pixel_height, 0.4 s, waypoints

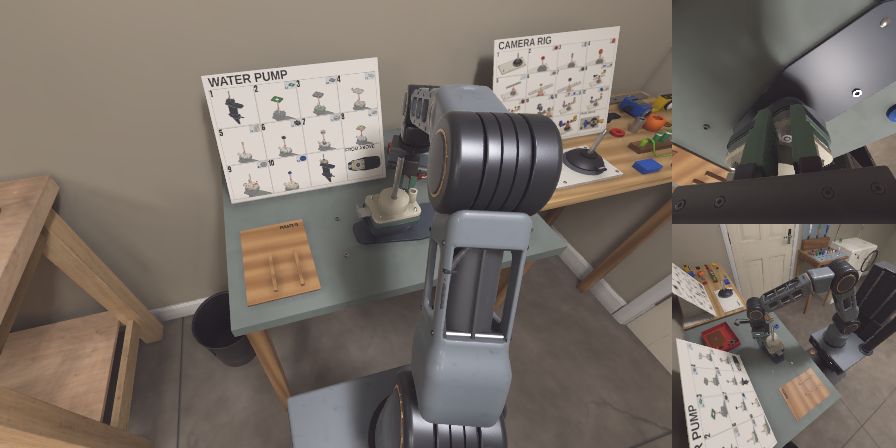R 160 493 560, -2 100 -3, 97 1 -25, 15. Base. Head -14 49. Camera 590, 0 75 66, 100 0 0

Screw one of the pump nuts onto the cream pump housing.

R405182097500500500485 B500500500
